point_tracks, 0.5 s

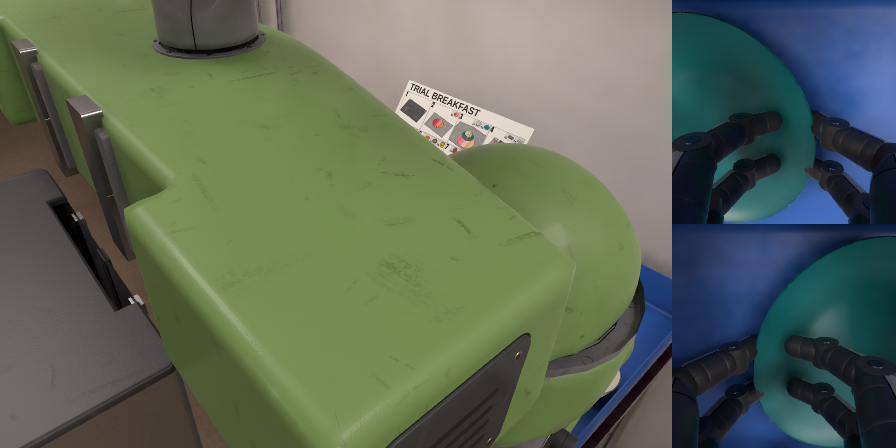R 336 335 889, -11 71 70, -63 -59 50, 13, tips 18 -21 146, 18 8 142, -18 9 143, -18 -18 146. L 251 274 972, 12 87 48, -63 -31 72, 14, tips 19 21 146, 18 -9 143, -18 -10 143, -18 18 146. Base. Camera 823, 0 -80 -60
0: (555.5, 381.1, 0.805)
1: (535.1, 422.2, 0.881)
2: (519.6, 407.4, 0.898)
3: (0.018, -0.021, 0.146)
4: (0.018, 0.008, 0.142)
5: (-0.018, 0.009, 0.143)
6: (-0.018, -0.018, 0.146)
10: (466.6, 317.2, 0.914)
11: (459.3, 361.9, 0.984)
12: (473.8, 370.9, 0.959)
13: (0.019, 0.021, 0.146)
14: (0.018, -0.009, 0.143)
15: (-0.018, -0.010, 0.143)
16: (-0.018, 0.018, 0.146)
base: (0.000, 0.000, 0.000)

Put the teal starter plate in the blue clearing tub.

0: (559.3, 382.9, 0.801)
1: (546.2, 431.5, 0.868)
2: (515.9, 402.7, 0.900)
3: (0.018, -0.033, 0.146)
4: (0.018, 0.029, 0.146)
5: (-0.018, 0.030, 0.146)
6: (-0.018, -0.033, 0.147)
10: (464.4, 314.7, 0.916)
11: (450.6, 355.0, 0.998)
12: (478.3, 372.5, 0.951)
13: (0.019, 0.034, 0.147)
14: (0.018, -0.030, 0.146)
15: (-0.018, -0.031, 0.146)
16: (-0.018, 0.034, 0.147)
